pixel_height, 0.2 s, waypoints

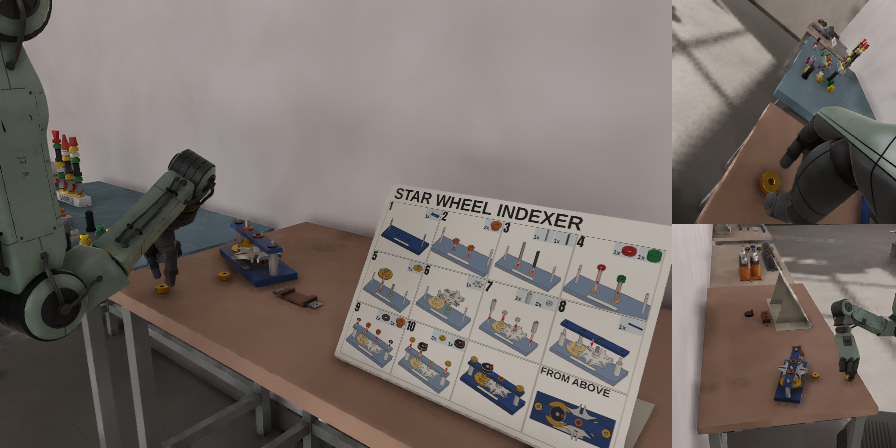R -369 402 1049, 0 100 0, -70 0 72, 22, tips 20 28 148, 20 85 150, 8 52 90, -13 48 80. Base. Camera 442, 0 27 96, 100 1 0

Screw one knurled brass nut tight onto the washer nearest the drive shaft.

R161279029500500500501t500500500i500499500m500500499r500500499 B500500500
